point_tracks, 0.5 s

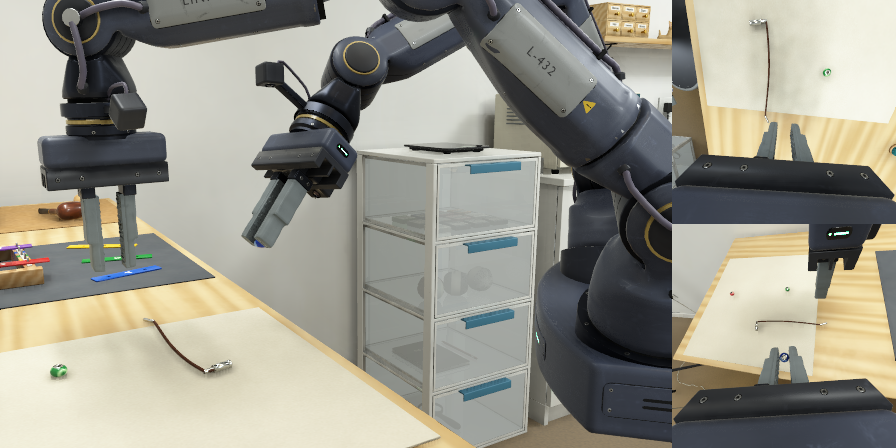R -78 9 664, -44 82 -36, -67 -4 74, 13. L -223 32 637, 2 98 20, -86 11 -49, 18. Camera 230, -1 -98 -19
0: (312.6, 142.5, 0.707)
1: (269.9, 232.7, 0.652)
2: (251.1, 231.2, 0.676)
10: (101.1, 134.3, 0.613)
11: (91.9, 258.0, 0.628)
12: (131.6, 252.7, 0.646)

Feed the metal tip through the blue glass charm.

0: (318.3, 110.5, 0.749)
1: (289.8, 150.2, 0.646)
2: (264.9, 155.4, 0.660)
10: (134.1, 166.1, 0.634)
11: (123.3, 285.2, 0.647)
12: (160.9, 279.5, 0.667)
